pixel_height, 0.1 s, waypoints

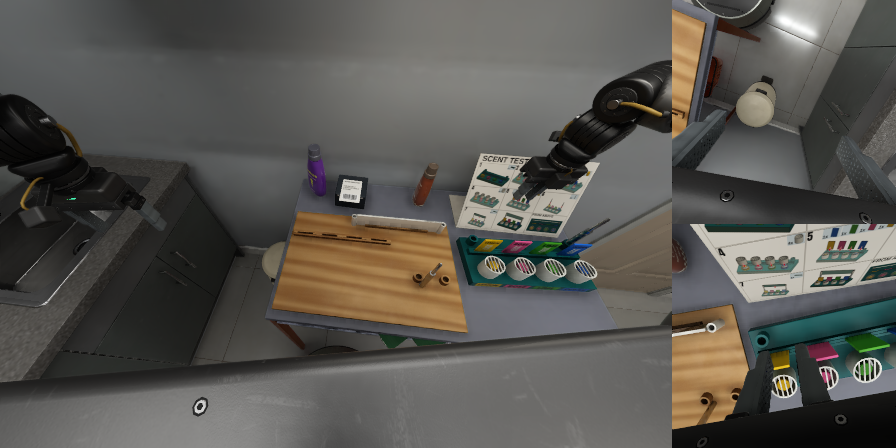R 531 469 429, 1 100 8, 100 -1 -6, 23. L -421 375 261, 0 100 0, -100 0 -3, 110. Base. Camera 712, 0 82 57, 100 0 0

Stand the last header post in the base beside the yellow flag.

R492212245499500501500 L129224337 B500500500
